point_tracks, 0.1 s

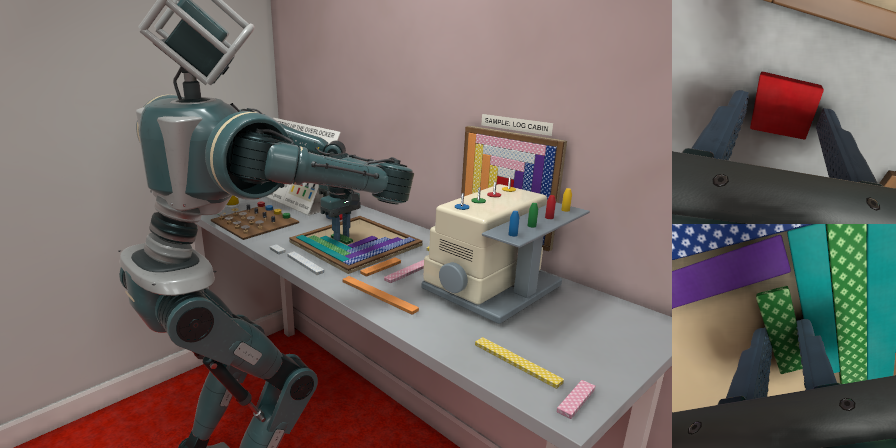R 16 31 1499, 3 93 37, -78 25 -57, 24. L 4 -38 1721, 4 93 36, -77 26 -58, 59. Base. Camera 610, -3 -93 -36
0: (339.4, 194.4, 1.455)
1: (346.3, 231.6, 1.512)
2: (334.7, 235.5, 1.487)
10: (334.9, 177.1, 1.678)
11: (326.9, 214.6, 1.698)
12: (345.1, 208.8, 1.744)
base: (0.000, 0.000, 0.000)

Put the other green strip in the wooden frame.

0: (339.4, 196.0, 1.444)
1: (343.4, 234.5, 1.494)
2: (337.9, 236.4, 1.482)
10: (334.9, 177.1, 1.678)
11: (326.9, 214.6, 1.698)
12: (345.2, 208.9, 1.744)
